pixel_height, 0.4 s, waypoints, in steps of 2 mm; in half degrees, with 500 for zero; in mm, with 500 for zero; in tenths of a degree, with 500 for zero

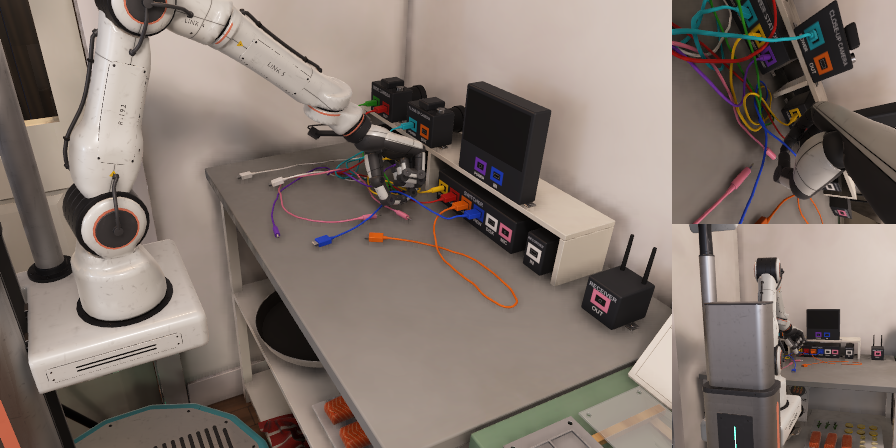R 145 609 1121, 26 90 -36, 82 -1 57, 0, tips 25 58 153, 27 75 155, 9 63 90, -14 60 80, -31 59 73. Base. Camera 1504, 0 51 86, 100 1 0

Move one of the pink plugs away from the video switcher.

R403207445500500500522t499479502i495528500m500499514r500497513l501497512 B500500500
